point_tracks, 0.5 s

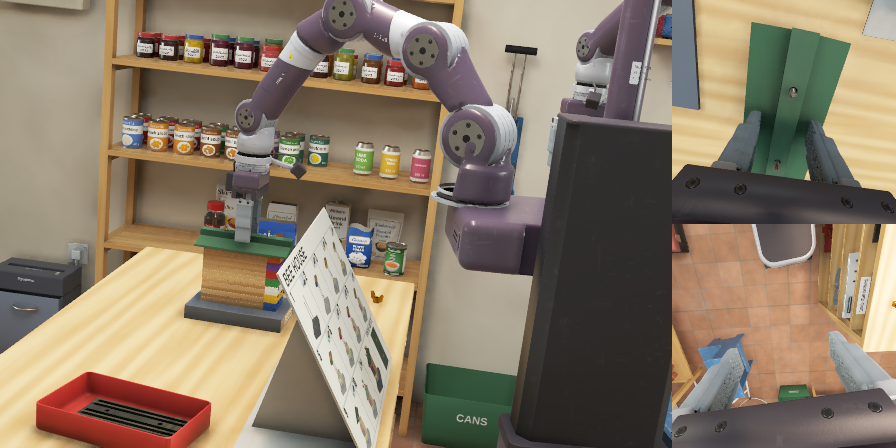R 476 -119 1770, -10 97 23, -99 -10 -2, 94. L -171 16 1731, -11 97 23, -17 21 -96, 50. Base. Camera 611, 10 -97 -24
0: (587.7, 101.3, 1.742)
1: (606.2, 165.3, 1.771)
2: (548.7, 159.4, 1.769)
10: (251.2, 170.0, 1.704)
11: (241.1, 235.3, 1.698)
12: (250.6, 227.3, 1.765)
base: (0.000, 0.000, 0.000)

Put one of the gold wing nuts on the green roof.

0: (587.8, 101.4, 1.742)
1: (606.3, 165.3, 1.771)
2: (548.8, 159.4, 1.769)
10: (257.5, 150.2, 1.698)
11: (247.0, 215.7, 1.693)
12: (256.4, 208.2, 1.760)
